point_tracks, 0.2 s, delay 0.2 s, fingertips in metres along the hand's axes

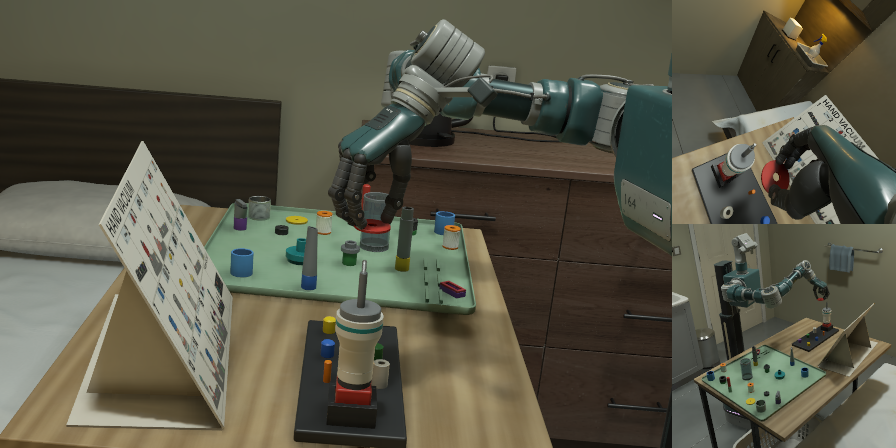R 45 -11 1184, -6 95 30, -87 10 -48, 28, tips 16 26 124, 24 67 124, 6 70 125, -11 43 57, -22 42 51. Base. Camera 615, 7 -95 -31
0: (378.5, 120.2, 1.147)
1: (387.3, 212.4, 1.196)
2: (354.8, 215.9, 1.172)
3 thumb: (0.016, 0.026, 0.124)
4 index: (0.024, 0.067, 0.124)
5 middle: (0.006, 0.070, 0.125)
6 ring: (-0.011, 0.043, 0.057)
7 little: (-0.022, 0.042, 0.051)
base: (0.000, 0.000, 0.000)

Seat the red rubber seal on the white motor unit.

0: (373.5, 139.1, 1.092)
1: (376.4, 235.5, 1.137)
2: (353.7, 238.7, 1.119)
3 thumb: (0.016, 0.033, 0.122)
4 index: (0.023, 0.066, 0.124)
5 middle: (0.006, 0.066, 0.124)
6 ring: (-0.011, 0.043, 0.056)
7 little: (-0.022, 0.042, 0.052)
